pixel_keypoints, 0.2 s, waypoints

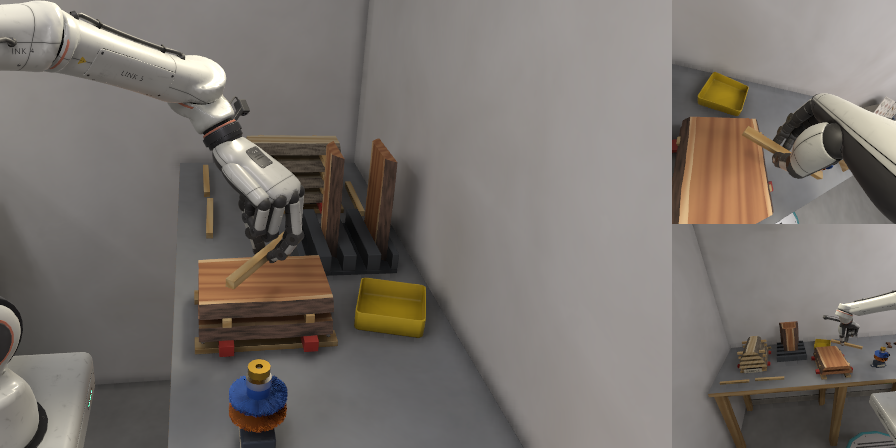R -115 39 1128, -8 90 43, 90 25 -36, 11, tips 21 48 177, 34 81 178, 9 81 178, -14 60 80, -31 59 73. Base. Camera 741, 8 -89 -44

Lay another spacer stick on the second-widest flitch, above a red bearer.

R422435517414527514424531521t501510497i499495498m500495498r500500500l501500500 B500500500
